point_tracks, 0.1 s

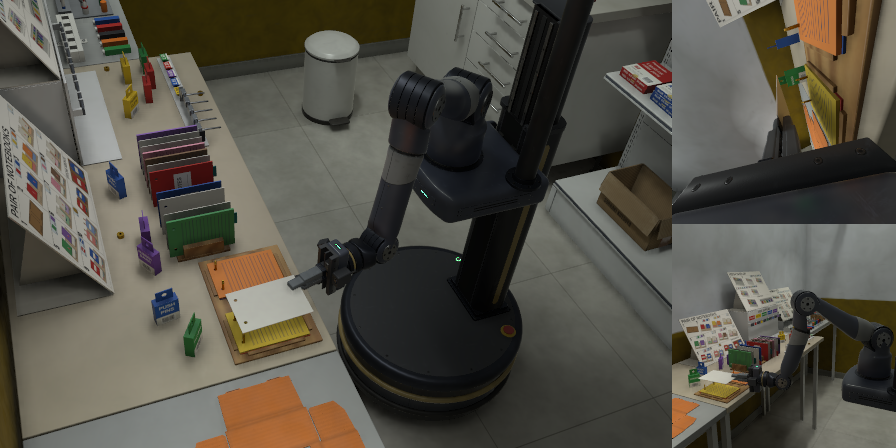R -85 126 1481, -80 37 -48, -7 73 68, 1. Base. Camera 1182, 7 -73 -68
0: (340.1, 261.7, 1.538)
1: (293.6, 281.4, 1.474)
2: (293.3, 288.4, 1.488)
base: (0.000, 0.000, 0.000)

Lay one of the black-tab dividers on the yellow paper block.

0: (340.6, 263.9, 1.537)
1: (294.0, 283.9, 1.473)
2: (293.8, 290.6, 1.487)
